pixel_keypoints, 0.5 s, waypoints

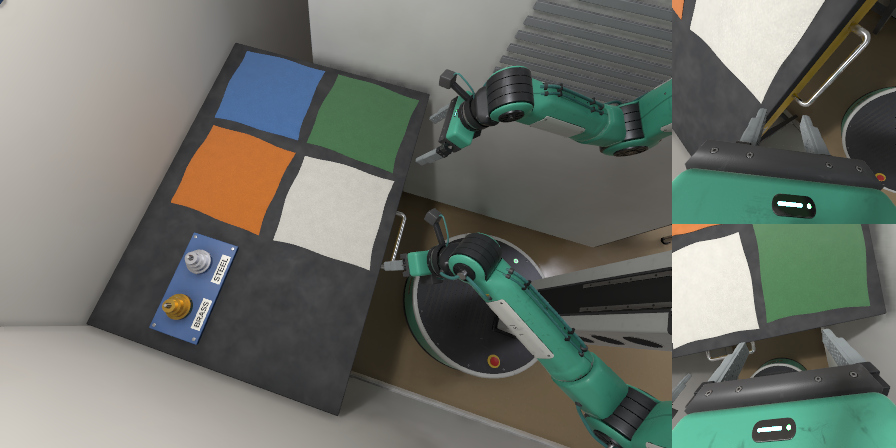R 218 -199 750, -41 13 90, 35 -89 29, 110. L 148 96 754, -48 17 86, 87 -4 49, 50. Base. Camera 1606, 0 -30 -96

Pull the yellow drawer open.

R632339501 L630517538596528528577512533
